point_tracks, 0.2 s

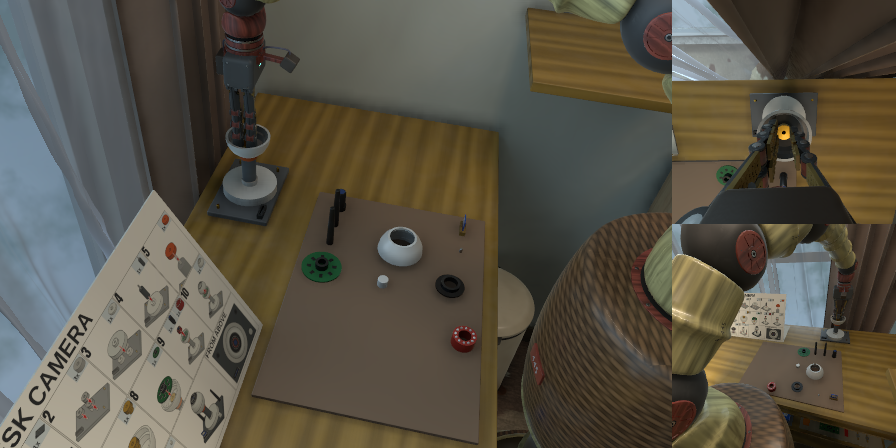R -167 -169 1143, -8 72 69, 16 -68 72, 18. Camera 829, 6 -72 -69
0: (244.5, 76.6, 1.060)
1: (243.3, 138.9, 1.129)
2: (248.8, 127.2, 1.157)

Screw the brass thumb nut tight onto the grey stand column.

0: (245.2, 80.4, 1.064)
1: (240.3, 140.9, 1.136)
2: (254.7, 132.2, 1.158)
